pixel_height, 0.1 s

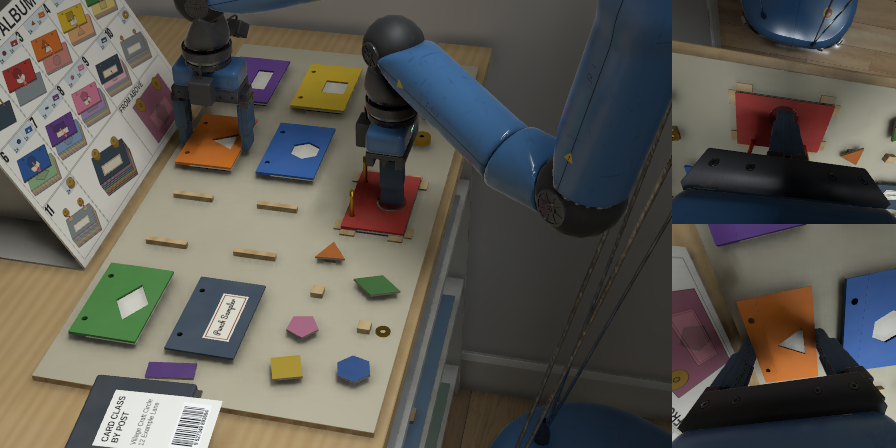R -195 888 1369, 0 100 0, 97 0 -24, 83. L 54 886 1215, 0 100 0, -27 0 -96, 0. Base. Camera 918, -1 61 79, 100 2 0

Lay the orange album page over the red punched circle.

R216135030500500500490 L390194029500500500501 B500500500
